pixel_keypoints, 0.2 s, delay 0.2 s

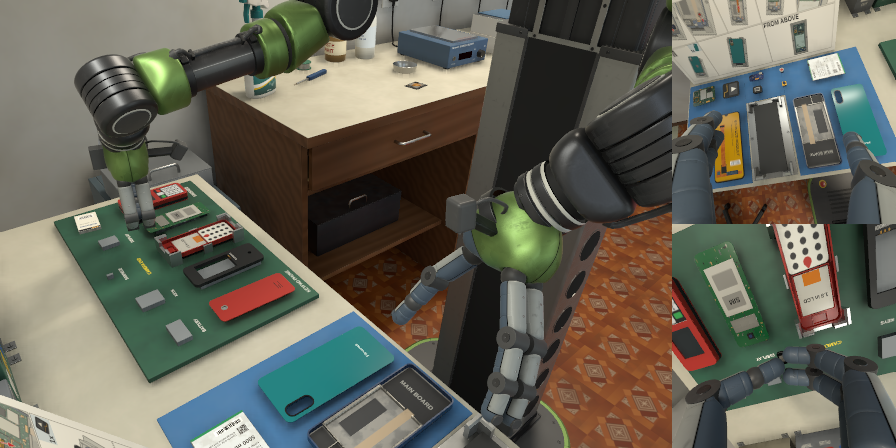R -305 -3 785, -4 83 55, 44 51 -74, 0, tips 0 -8 130, 12 8 131, -12 6 130. L 99 113 447, -45 88 13, -41 -34 85, 126, tips 0 75 145, 12 -74 147, -12 -74 147. Base. Camera 491, 3 -84 -55

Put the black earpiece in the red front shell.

R299392495308496491314503496t500502499i500498499m500500500 L678511500 B500500500
